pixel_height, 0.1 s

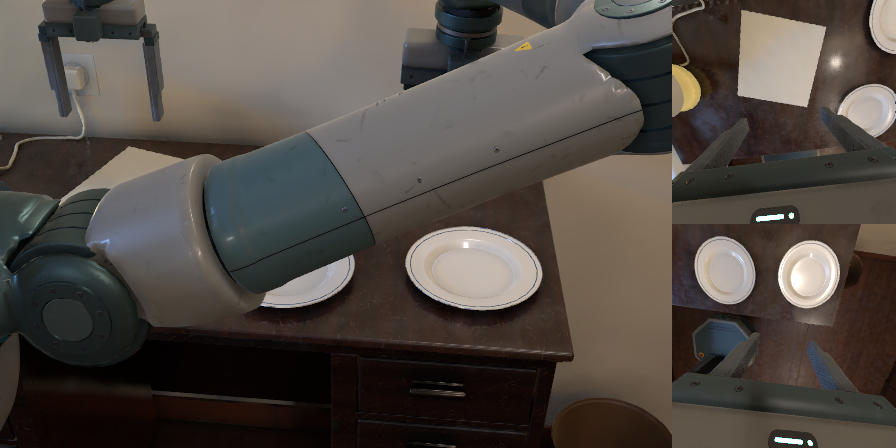R 132 513 846, -3 100 1, 99 3 -12, 86. L -331 567 1114, 0 100 0, 100 0 -9, 128. Camera 778, 0 57 82, 100 0 0

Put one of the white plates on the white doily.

R471181247503509517476 L079085243500492500500
